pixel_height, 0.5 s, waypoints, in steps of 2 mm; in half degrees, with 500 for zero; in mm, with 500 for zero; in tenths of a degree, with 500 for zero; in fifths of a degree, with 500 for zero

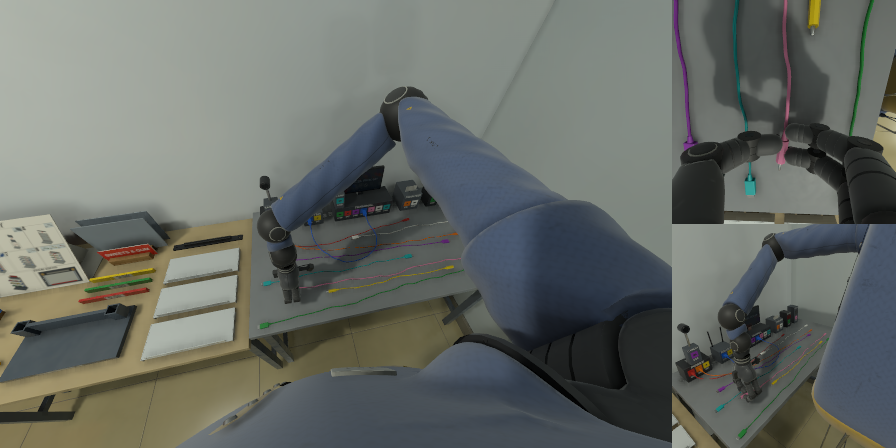R -163 815 355, -3 100 1, 17 2 -99, 2, tips 0 -13 157, 15 11 159, -15 11 159. Base. Head -12 50. Camera 1624, 0 77 64, 100 0 0

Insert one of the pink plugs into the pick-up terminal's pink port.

R319272429493539499498t500519488i500484491m500482491 B500500500
